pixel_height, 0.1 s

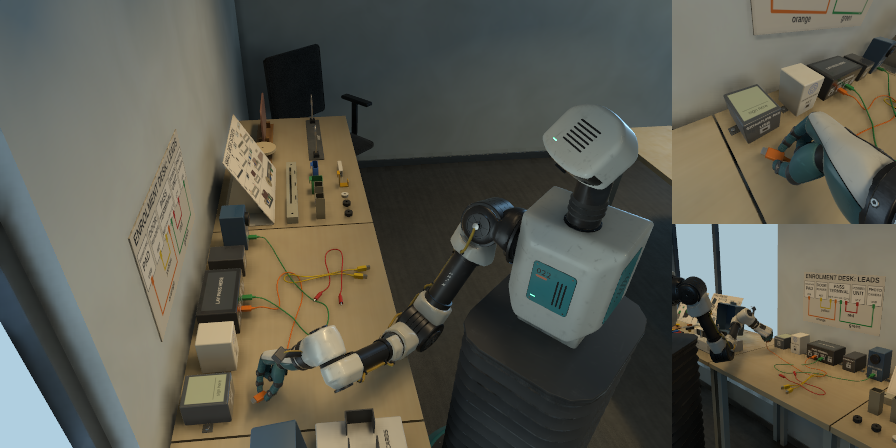R -182 980 719, -36 87 -33, -64 3 77, 5, tips 15 32 125, 16 60 126, 7 45 66, -10 42 59, -21 41 54. Base. Camera 1048, -1 58 82, 100 1 0

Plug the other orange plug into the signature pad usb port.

R263390068500500500495t501506498i501493498m500500499r500500500l500500500 B500500500
